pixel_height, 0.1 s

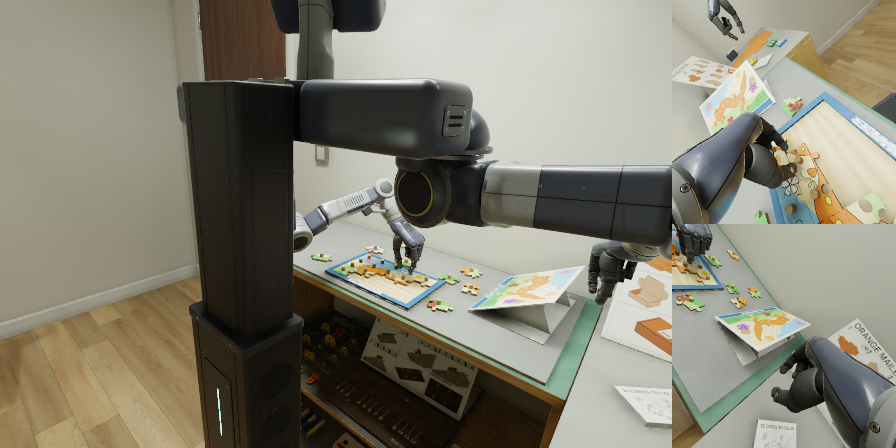R 518 329 612, 1 100 4, 30 -4 95, 12, tips 15 28 125, 15 66 126, 6 44 74, -10 40 66, -21 39 60. L 224 454 965, 3 100 -4, -67 5 74, 12, tips 16 -28 125, 15 -65 126, 6 -44 66, -10 -43 59, -21 -40 53. Base. Camera 518, 1 32 95, 100 -4 0

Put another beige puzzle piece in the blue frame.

R596291190500500500499t500499500i500500500m500499499r500500499l500500499 L415260080500484500501t499500500i500499500m500501505r500502503l501501505 B500500500
